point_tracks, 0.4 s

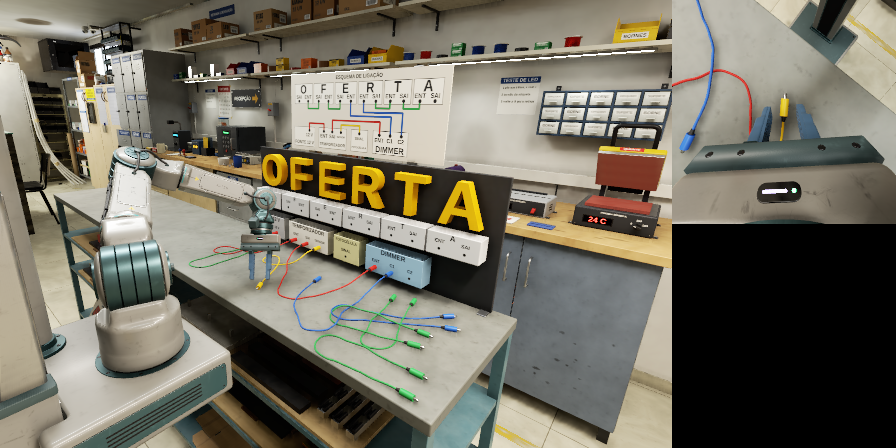R -224 151 1088, 0 99 -16, -100 -1 -3, 35. Base. Camera 1363, 2 -96 -29
0: (260.3, 234.0, 1.107)
1: (268.3, 274.6, 1.089)
2: (249.5, 274.5, 1.087)
base: (0.000, 0.000, 0.000)

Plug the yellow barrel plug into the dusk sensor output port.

0: (259.7, 240.6, 1.106)
1: (268.1, 281.2, 1.088)
2: (249.3, 281.3, 1.086)
